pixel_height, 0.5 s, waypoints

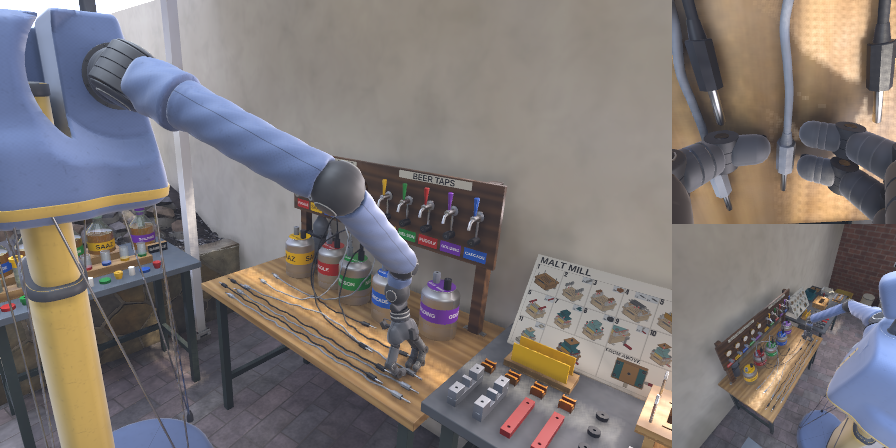R 239 839 1105, 17 98 -14, 77 -4 64, 22, tips 0 -23 159, 15 21 160, -15 22 160. Base. Camera 845, 1 31 95, 100 -2 0

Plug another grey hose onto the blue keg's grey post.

R406370006501499500501t500500500i500500501m500500500 B500500500
